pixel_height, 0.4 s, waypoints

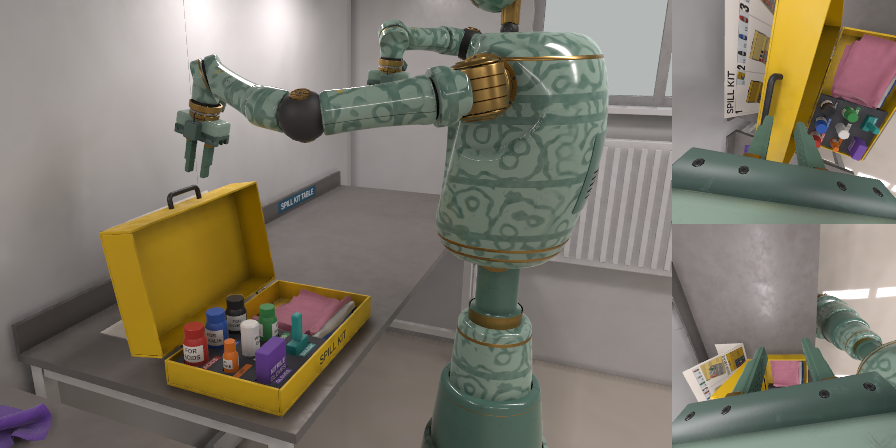R 136 191 1647, -9 100 4, 96 10 -26, 49. L -310 263 1271, -23 97 11, 88 25 -40, 31. Base. Camera 667, 0 30 96, 100 1 0

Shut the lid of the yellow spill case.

R384114476500500500500 L182174387497500496500 B500500500
